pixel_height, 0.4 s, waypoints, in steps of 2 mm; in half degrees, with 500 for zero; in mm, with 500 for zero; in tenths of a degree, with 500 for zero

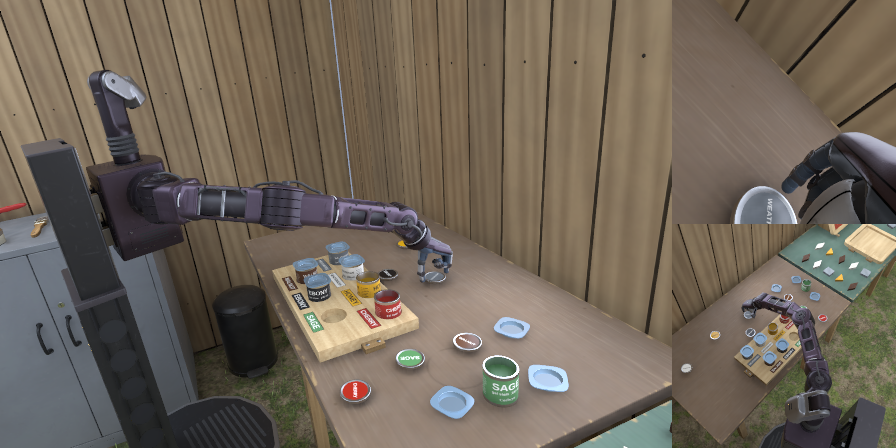R 179 533 969, 0 100 0, 90 0 43, 39, tips 13 4 105, 13 74 105, 5 36 63, -8 34 55, -18 33 50. Base. Camera 1374, -4 36 93, 99 12 0

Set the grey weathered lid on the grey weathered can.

R434274418500500500493t500504500i500495500m500500500r500500500l501500500
